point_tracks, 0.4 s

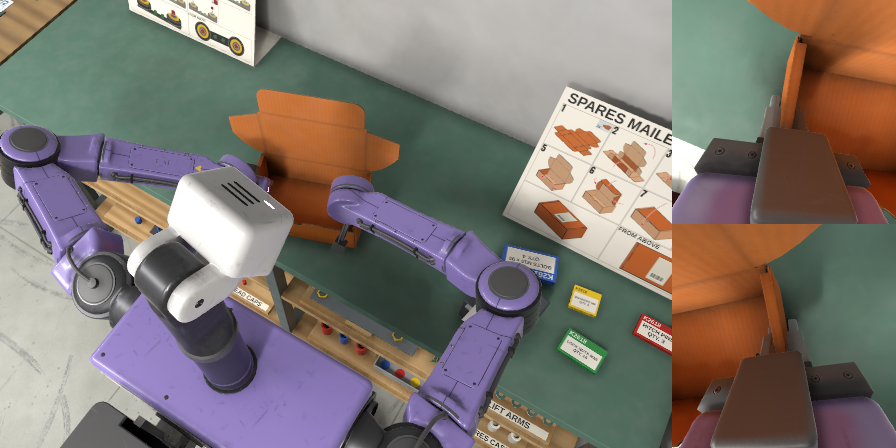R 59 -32 1290, 15 5 99, 97 19 -16, 14. L -172 -73 1321, 11 4 99, 97 20 -12, 13. Base. Camera 1131, -3 -49 -87
0: (355.5, 203.5, 1.172)
1: (354.7, 206.8, 1.293)
2: (369.9, 209.7, 1.287)
10: (242.5, 184.2, 1.202)
11: (264.3, 191.5, 1.319)
12: (249.8, 188.6, 1.323)
base: (0.000, 0.000, 0.000)

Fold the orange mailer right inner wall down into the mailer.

0: (371.3, 215.5, 1.157)
1: (374.0, 217.8, 1.277)
2: (386.0, 220.9, 1.271)
10: (262.4, 189.8, 1.198)
11: (281.0, 195.9, 1.315)
12: (269.8, 192.6, 1.318)
